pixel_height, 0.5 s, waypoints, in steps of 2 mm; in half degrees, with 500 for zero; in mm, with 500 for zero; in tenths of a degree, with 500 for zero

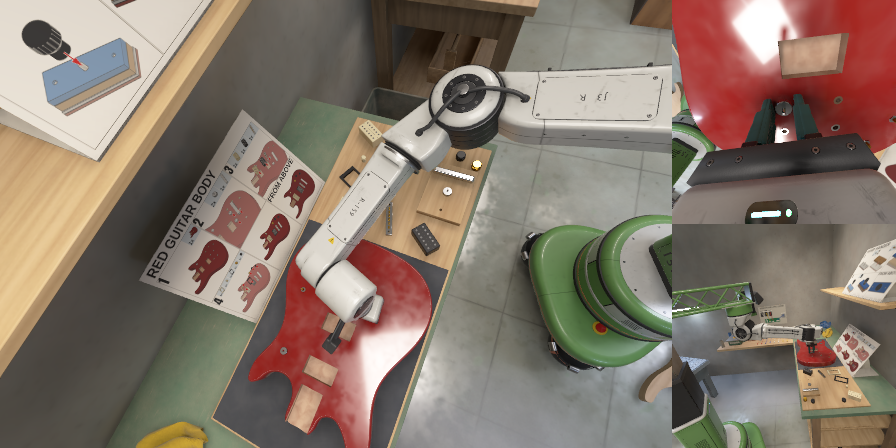R -77 754 89, 0 100 0, -94 0 33, 28. Base. Camera 1678, -17 92 36, 98 18 0

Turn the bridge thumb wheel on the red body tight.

R361308462500371501500 B500500500
